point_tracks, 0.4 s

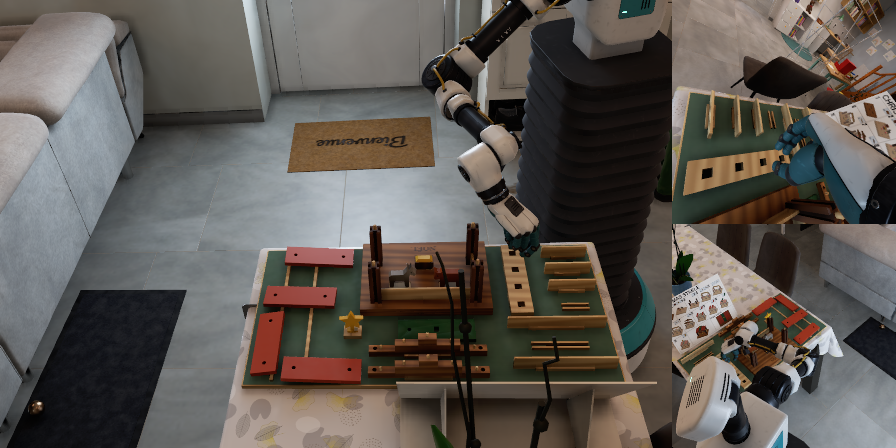R 409 51 1582, 10 76 65, 76 36 -54, 15, tips 15 32 125, 24 62 126, 7 62 126, -10 40 66, -21 39 60. Base. Camera 1254, -9 -75 -66
0: (521.6, 204.4, 1.504)
1: (510.7, 242.8, 1.591)
2: (524.7, 248.8, 1.572)
3: (0.015, 0.032, 0.125)
4: (0.024, 0.062, 0.126)
5: (0.007, 0.062, 0.126)
6: (-0.010, 0.040, 0.066)
7: (-0.021, 0.039, 0.060)
base: (0.000, 0.000, 0.000)

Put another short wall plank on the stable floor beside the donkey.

0: (554.4, 208.0, 1.493)
1: (543.3, 244.8, 1.584)
2: (553.3, 254.1, 1.559)
7: (-0.021, 0.039, 0.059)
